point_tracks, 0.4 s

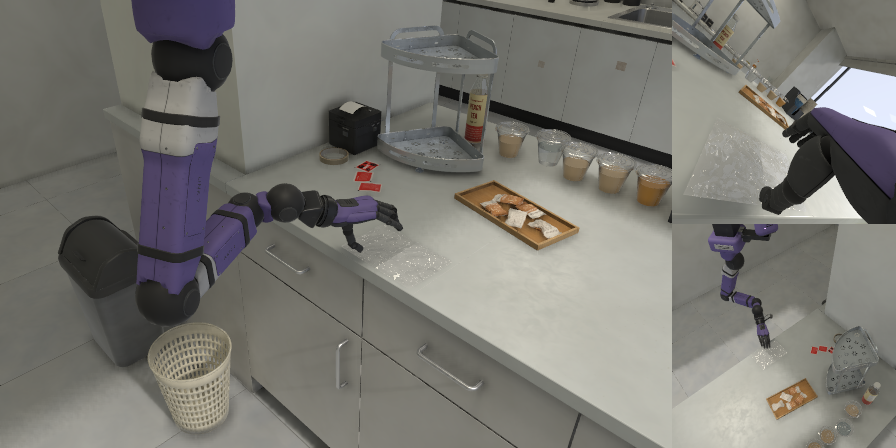R 87 21 1265, 48 67 57, 81 -59 1, 78, tips 15 1 122, 21 94 122, 4 94 123, -12 94 120, -28 94 103. Base. Camera 1609, 0 -84 -54
0: (349.0, 194.3, 1.197)
1: (356.8, 246.2, 1.264)
2: (393.3, 219.6, 1.265)
3: (0.015, 0.001, 0.122)
4: (0.021, 0.094, 0.122)
5: (0.004, 0.094, 0.123)
6: (-0.012, 0.094, 0.120)
7: (-0.028, 0.094, 0.103)
base: (0.000, 0.000, 0.000)

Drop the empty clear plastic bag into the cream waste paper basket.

0: (343.3, 215.4, 1.206)
1: (351.8, 265.9, 1.273)
2: (388.1, 239.6, 1.272)
7: (-0.028, 0.094, 0.102)
